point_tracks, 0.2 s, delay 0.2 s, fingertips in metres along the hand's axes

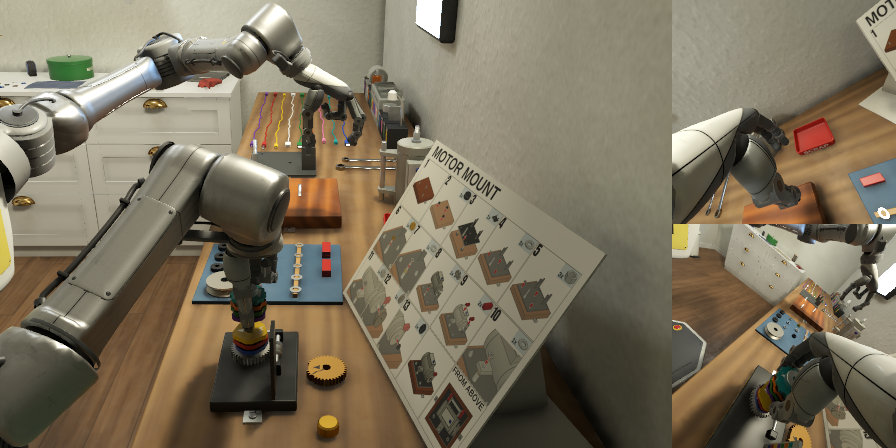R -119 112 834, -2 91 42, -6 -42 90, 41, tips 14 21 134, 26 78 135, 7 79 135, -11 47 60. L -7 -166 1209, 1 92 40, -98 9 -18, 63, tips 12 -11 134, 26 -90 135, 7 -91 135, -11 -43 71. Base. Camera 536, 2 -92 -40
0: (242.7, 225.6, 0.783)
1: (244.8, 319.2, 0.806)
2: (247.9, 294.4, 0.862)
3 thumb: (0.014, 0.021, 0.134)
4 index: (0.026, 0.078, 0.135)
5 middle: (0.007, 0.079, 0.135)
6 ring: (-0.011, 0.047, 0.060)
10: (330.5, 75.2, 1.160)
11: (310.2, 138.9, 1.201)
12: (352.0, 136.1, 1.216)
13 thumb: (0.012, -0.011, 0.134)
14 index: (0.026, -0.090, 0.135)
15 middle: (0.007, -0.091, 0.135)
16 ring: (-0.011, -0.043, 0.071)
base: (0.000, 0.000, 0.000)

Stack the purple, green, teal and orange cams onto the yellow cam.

0: (242.9, 229.6, 0.786)
1: (245.4, 319.5, 0.816)
2: (247.8, 300.6, 0.858)
3 thumb: (0.015, 0.033, 0.132)
4 index: (0.025, 0.072, 0.134)
5 middle: (0.007, 0.074, 0.134)
10: (330.3, 75.0, 1.160)
11: (310.0, 138.8, 1.201)
12: (351.9, 136.0, 1.216)
16 ring: (-0.011, -0.044, 0.071)
